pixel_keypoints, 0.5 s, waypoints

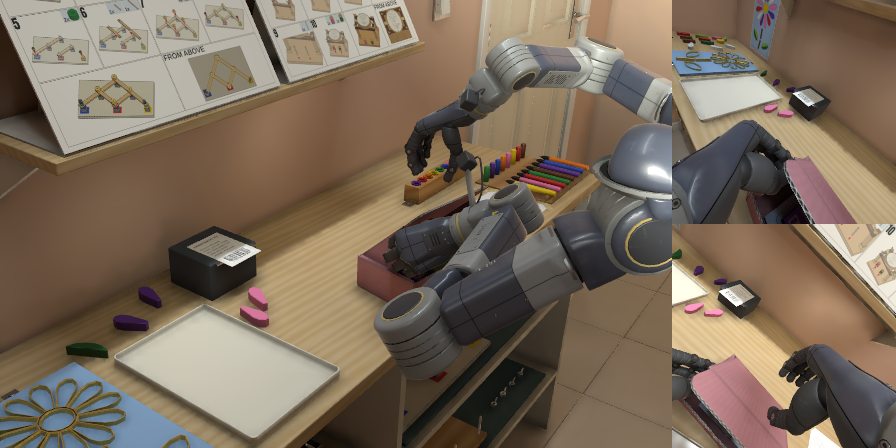R 172 -94 1348, -3 89 45, -85 -26 45, 44, tips 15 17 124, 21 76 125, 4 76 125, -13 77 122, -27 79 110. L 107 41 1311, -30 21 93, 89 -28 35, 0, tips 15 -37 125, 22 -52 126, 4 -52 126, -13 -50 122, -27 -49 109. Base. Camera 727, 2 -90 -44

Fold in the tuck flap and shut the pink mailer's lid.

R597339484609442486572430483t500500500i500501500m500500500r500500500l500500500 L589513501564532500556536502t500490497i499507498m500501500r501502499l500499500 B500500500
